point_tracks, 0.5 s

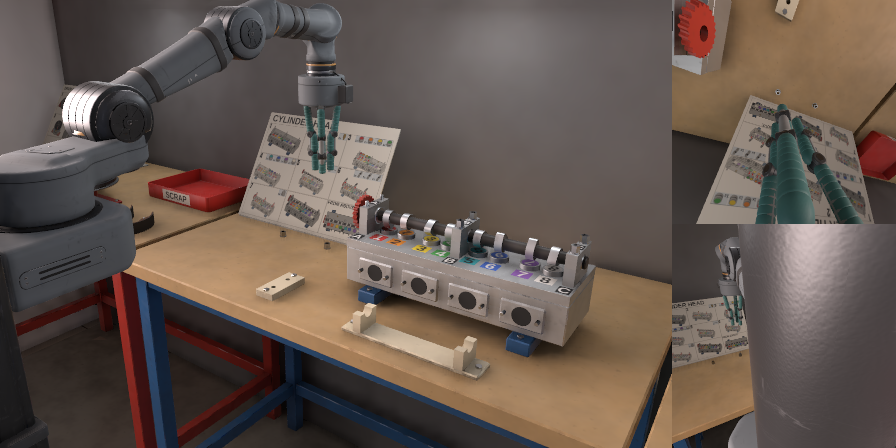R -30 -132 1338, 1 94 33, -88 17 -45, 24. Base. Camera 1359, 0 -94 -34
0: (320.8, 110.8, 1.298)
1: (330.2, 163.2, 1.348)
2: (313.0, 165.6, 1.328)
base: (0.000, 0.000, 0.000)

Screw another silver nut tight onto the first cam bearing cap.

0: (322.9, 131.2, 1.316)
1: (327.0, 180.9, 1.376)
2: (319.7, 185.9, 1.337)
